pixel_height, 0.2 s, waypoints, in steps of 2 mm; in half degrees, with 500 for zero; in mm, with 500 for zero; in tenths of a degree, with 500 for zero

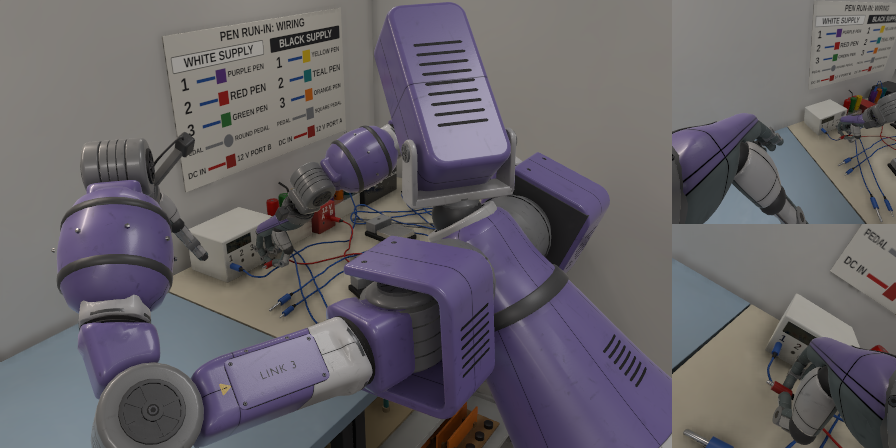R -159 609 1192, -3 100 -7, -75 2 66, 0, tips 18 39 105, 19 59 107, 6 44 66, -10 42 58. L -246 379 839, 37 87 33, 67 0 -74, 96, tips 15 12 123, 21 -106 124, 4 -106 125, -13 -107 122. Base. Camera 1456, -2 40 92, 100 5 0

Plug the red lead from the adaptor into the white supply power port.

R277257432498524497500t502515491i503485491m500500501r500500501 L178240538 B500500500
